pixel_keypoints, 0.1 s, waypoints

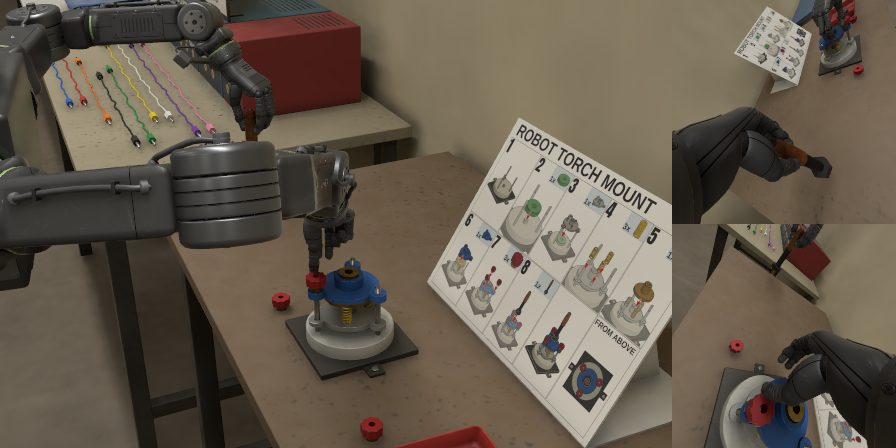R -21 53 1193, 3 89 45, 10 -45 89, 34, tips 21 20 104, 20 67 105, 5 67 105, -8 34 55, -18 33 50. L -151 -175 1493, 2 89 46, -90 -18 39, 15, tips 13 -24 104, 18 -53 106, 4 -50 105, -10 -45 102, -23 -46 92. Base. Camera 715, -2 -89 -46

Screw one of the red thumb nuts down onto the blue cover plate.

R489448489489578488493547492t487497500m500500500r500500500l500500500 L412255500411352498422355502t502486496i499514495m500501499r500500500l500500500 B500500500
